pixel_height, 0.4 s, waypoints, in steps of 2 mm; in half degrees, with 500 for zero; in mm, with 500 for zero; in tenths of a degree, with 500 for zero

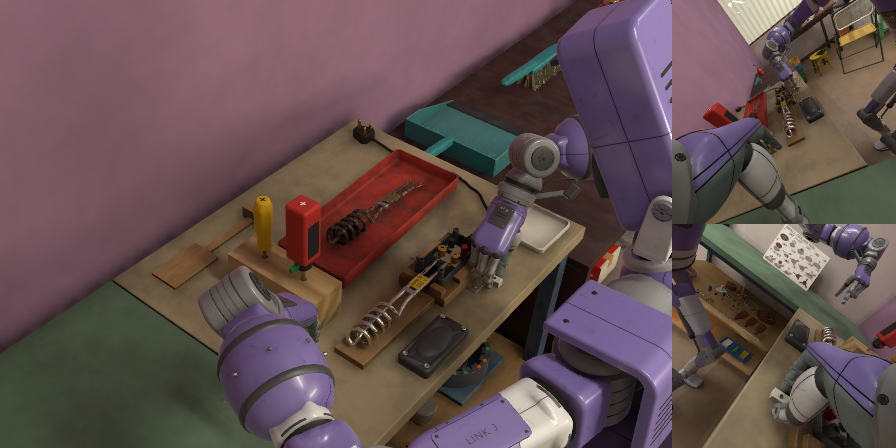R 300 1061 1134, 0 100 -1, -62 0 -78, 9, tips 15 30 124, 15 65 126, 6 43 74, -10 41 66. L -37 943 829, -1 100 1, -49 0 -87, 66, tips 15 8 124, 16 -102 125, 6 -43 74, -10 -40 66. Base. Camera 1926, 1 64 77, 100 -2 0

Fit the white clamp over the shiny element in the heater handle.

R493275432500500500491t500507500i501490500m500500500r500500500 L293359492500500500499t500500500i500500500m500500500r500500500 B500500500
